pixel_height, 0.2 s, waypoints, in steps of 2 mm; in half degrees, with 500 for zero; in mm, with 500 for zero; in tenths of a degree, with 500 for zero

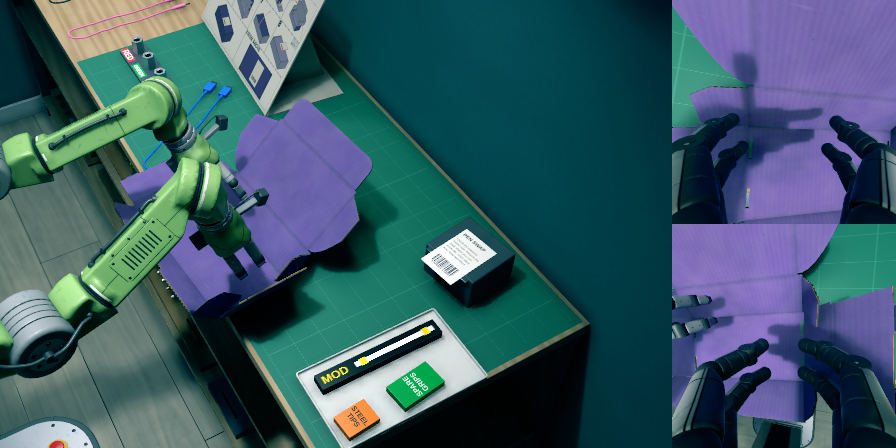R -162 1120 965, 16 94 31, 57 17 -80, 32, tips 19 -24 146, 18 24 146, -18 24 146, -18 -24 146. L -218 1173 1170, 36 93 8, 59 -17 -79, 101, tips 18 59 147, 18 -58 147, -18 -51 148, -18 54 147. Base. Camera 2033, 0 73 68, 100 0 0

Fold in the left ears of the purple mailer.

R234247440500500497501t499499500i500501500m500500500r500500500 L228164441486492485501i500500500m500493499r500503499 B500500500
